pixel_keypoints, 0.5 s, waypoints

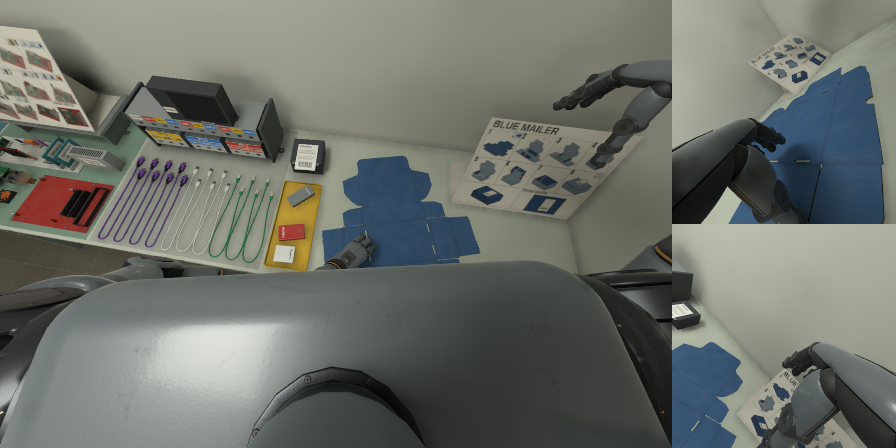R 410 -158 371, 0 36 93, -5 -93 36, 96, tips 17 -13 122, 29 106 123, 6 107 125, -18 107 121. L 80 111 748, 21 14 97, -65 76 3, 96, tips 17 14 121, 29 -106 123, 6 -107 125, -18 -107 121. Base. Head -3 69. Camera 1568, 0 -36 -93

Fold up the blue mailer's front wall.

R850239500 L520546503512565503535526502t500496500 B500500500
